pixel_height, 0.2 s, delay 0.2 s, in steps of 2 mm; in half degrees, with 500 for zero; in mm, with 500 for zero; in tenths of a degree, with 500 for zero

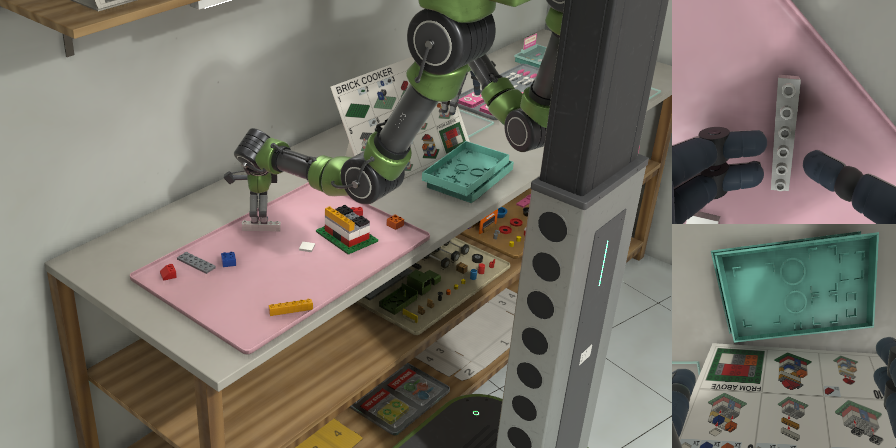R 352 1037 2297, 0 100 0, -61 0 -79, 126, tips 0 -75 146, 12 74 147, -12 74 147. L -169 1215 1975, 1 100 -1, 3 0 100, 23, tips 0 21 129, 12 -19 130, -12 -20 130. Base. Camera 2034, 1 53 85, 100 -1 0

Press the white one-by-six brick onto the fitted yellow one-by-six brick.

R463098499500500500500i500500500m500500500 L260218407500499501501t500500500i500500500m500500500 B500500500
